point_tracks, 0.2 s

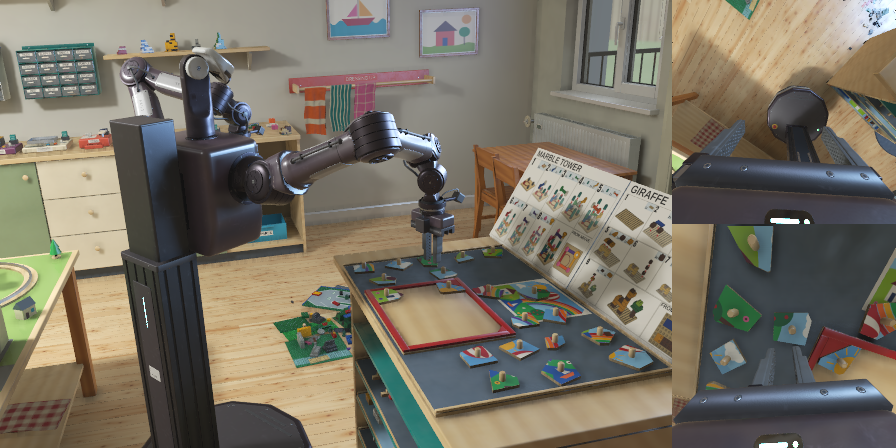R 250 84 1606, 5 95 32, 59 23 -77, 24. L -277 -124 1857, 4 95 32, 74 18 -64, 110. Base. Camera 667, -4 -95 -32
0: (431.3, 211.4, 1.568)
1: (425.3, 253.2, 1.623)
2: (437.3, 257.7, 1.590)
10: (238.7, 142.2, 1.818)
11: (256.8, 184.9, 1.815)
12: (228.7, 178.8, 1.899)
base: (0.000, 0.000, 0.000)

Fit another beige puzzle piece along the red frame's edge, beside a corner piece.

0: (443.5, 206.1, 1.606)
1: (436.9, 247.3, 1.660)
2: (449.5, 251.4, 1.628)
10: (239.1, 142.3, 1.820)
11: (257.1, 185.0, 1.816)
12: (229.0, 178.9, 1.900)
base: (0.000, 0.000, 0.001)
